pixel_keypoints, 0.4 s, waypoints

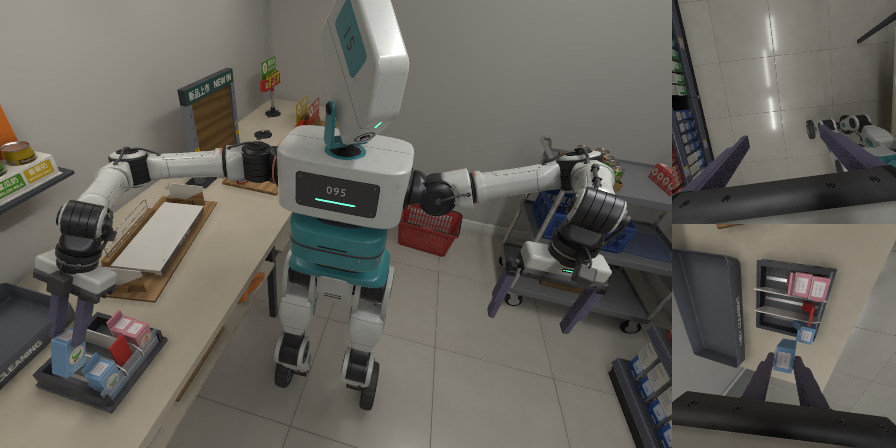R -534 220 707, -35 88 32, 92 38 -4, 36. L 381 185 702, -7 80 60, -97 -19 14, 128. Base. Camera 851, 7 -79 -60

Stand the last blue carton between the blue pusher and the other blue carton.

R245613547229676545250689546 L717574499652626499730651499 B500500500
